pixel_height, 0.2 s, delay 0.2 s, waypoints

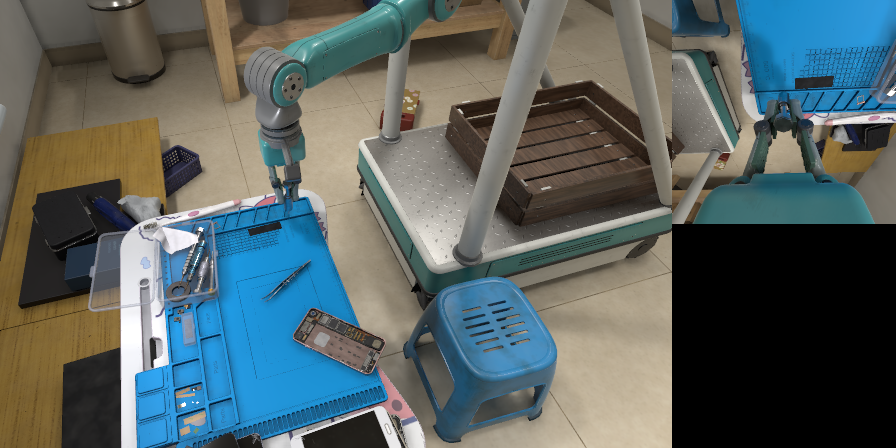R -88 598 650, 0 100 -1, -95 0 -30, 14. Camera 673, 0 72 69, 100 -1 0

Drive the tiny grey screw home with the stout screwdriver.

R286190074501500500491
